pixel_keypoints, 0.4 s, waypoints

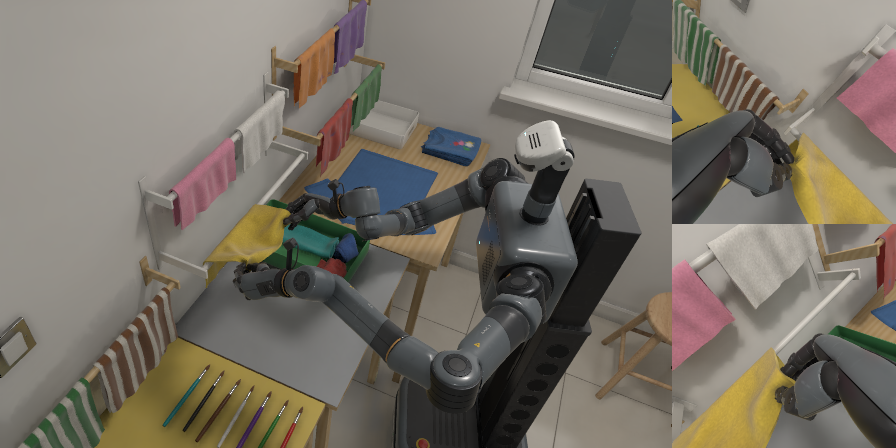R -130 -11 1477, -83 55 1, -30 -47 83, 0, tips 17 45 121, 24 57 124, 6 55 124, -13 51 121. L -210 105 1341, -31 -27 91, 89 -43 17, 0, tips 15 -44 121, 24 -58 124, 6 -57 124, -13 -52 121. Base. Camera 1346, 7 -73 -68

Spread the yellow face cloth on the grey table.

R494429469458475472457471473t504525487i499482492m500492497r500500500 L426565462423541468416548469t505475487i498520492m500508497r500500500 B500500500
